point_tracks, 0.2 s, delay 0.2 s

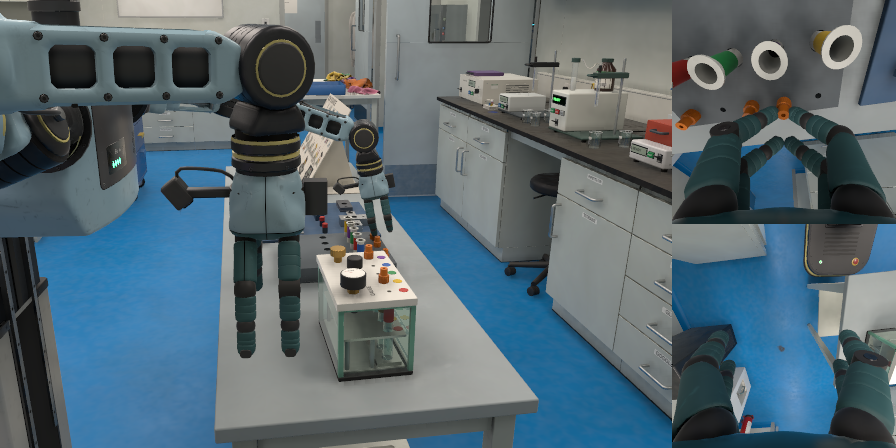R -61 78 588, -1 95 32, -6 -32 95, 112, tips 19 -66 131, 19 66 131, -19 66 131, -19 -66 131. L 106 8 1462, 20 93 31, 2 -32 95, 7, tips 18 11 131, 19 -13 131, -19 -8 129, -19 8 129. Base. Camera 540, 0 -95 -32
0: (266.1, 182.0, 0.550)
1: (267.3, 340.1, 0.526)
2: (272.1, 277.4, 0.651)
3: (0.019, -0.066, 0.131)
4: (0.019, 0.066, 0.131)
5: (-0.019, 0.066, 0.131)
6: (-0.019, -0.066, 0.131)
10: (370.9, 177.5, 1.424)
11: (380.2, 224.4, 1.475)
12: (380.7, 228.2, 1.449)
13: (0.018, 0.011, 0.131)
14: (0.019, -0.013, 0.131)
15: (-0.019, -0.008, 0.129)
16: (-0.019, 0.008, 0.129)
base: (0.000, 0.000, 0.000)

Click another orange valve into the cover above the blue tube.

0: (265.6, 182.0, 0.550)
1: (267.0, 340.1, 0.526)
2: (271.8, 277.4, 0.651)
10: (371.6, 146.4, 1.387)
11: (381.4, 196.1, 1.433)
12: (381.4, 198.6, 1.414)
13: (0.018, 0.007, 0.130)
14: (0.019, -0.006, 0.129)
16: (-0.019, 0.007, 0.129)
